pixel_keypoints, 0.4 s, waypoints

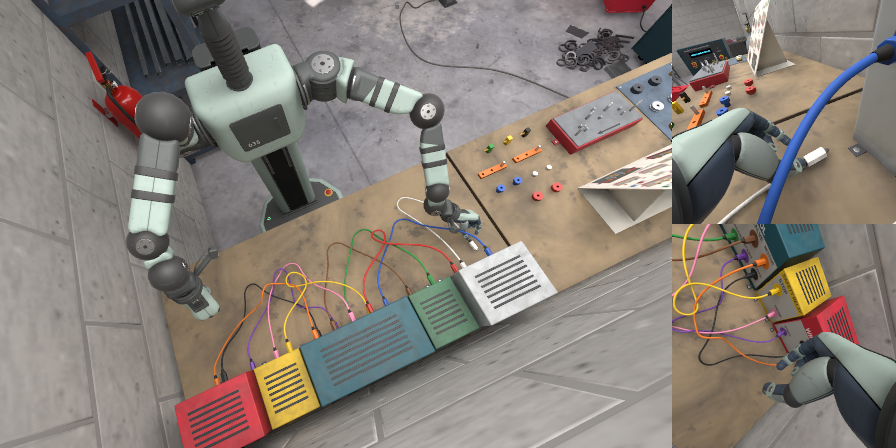R -311 184 786, -27 6 96, 47 88 8, 12, tips 12 22 105, 13 57 105, 5 36 62, -8 34 55. L 460 35 1071, 36 76 55, -89 45 -5, 12, tips 13 -22 105, 13 -57 105, 5 -36 62, -8 -34 56. Base. Camera 1092, -8 -35 -93

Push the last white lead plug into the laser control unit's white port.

R369622500373602500377615500t499500500i500500500m500500500r500500500 L629476505631520505637516504t500500500i500500500m500500500r500500500 B500500500
